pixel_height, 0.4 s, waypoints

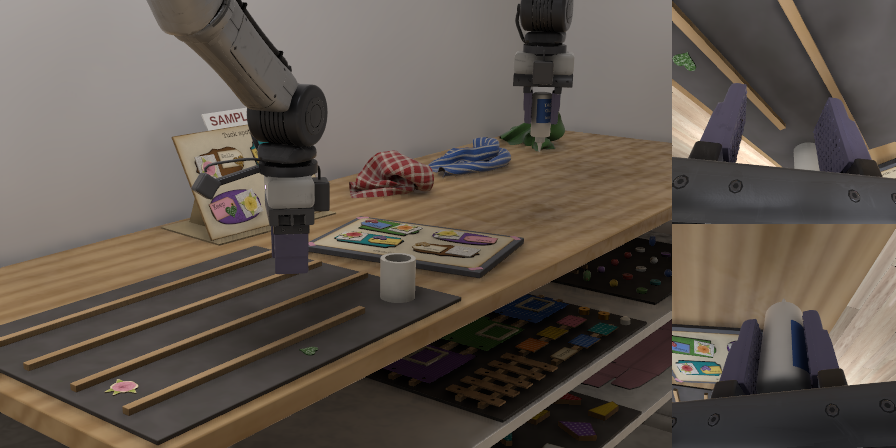R 341 256 1634, 0 100 0, 98 0 -22, 31. L -57 350 1148, 0 100 0, -12 0 99, 56. Base. Camera 441, 0 26 97, 100 0 0

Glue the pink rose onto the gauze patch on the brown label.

R540114184500500500497 L185300076499546500500 B500500500
